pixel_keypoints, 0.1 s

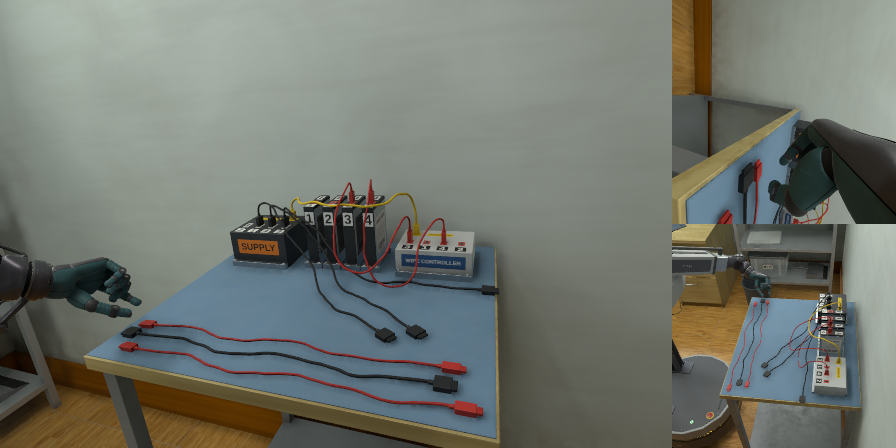R -382 152 737, 85 50 18, -2 -31 95, 9, tips 15 28 122, 15 67 122, 6 36 87, -9 31 79, -18 33 70. Base. Camera 386, -9 -95 -31

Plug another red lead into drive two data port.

R243577513299630505306620497t500501500i500500501m499500500r500500500l500500500 B500500500
